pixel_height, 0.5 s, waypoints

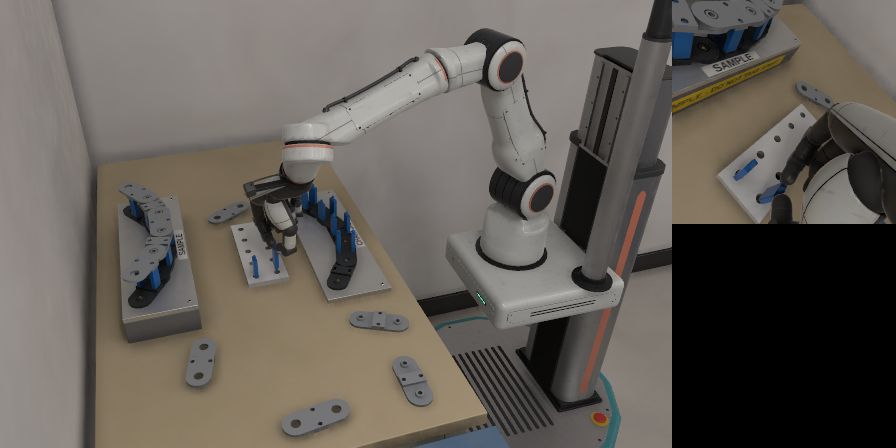R -121 763 1061, 8 99 -11, -55 13 83, 3, tips 24 48 154, 25 83 156, 9 62 95, -14 58 85, -31 58 77. Base. Camera 828, 0 55 83, 100 0 0

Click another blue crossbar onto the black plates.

R281247073499503500497t501508497i501493497m500502494r499503495l500501496
